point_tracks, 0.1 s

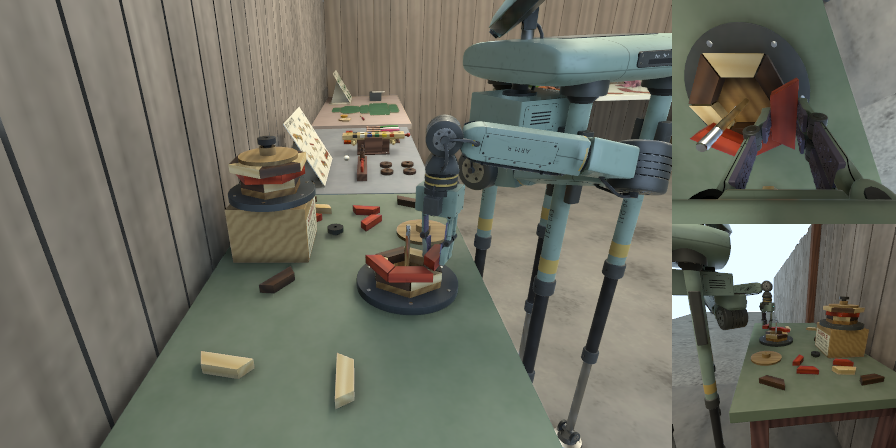R 213 57 875, 4 91 41, 83 20 -52, 29. Base. Camera 531, -4 -91 -42
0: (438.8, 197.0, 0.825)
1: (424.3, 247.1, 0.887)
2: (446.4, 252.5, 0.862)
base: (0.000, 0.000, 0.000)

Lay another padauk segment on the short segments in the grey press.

0: (438.7, 199.1, 0.826)
1: (425.9, 249.5, 0.887)
2: (444.4, 254.0, 0.865)
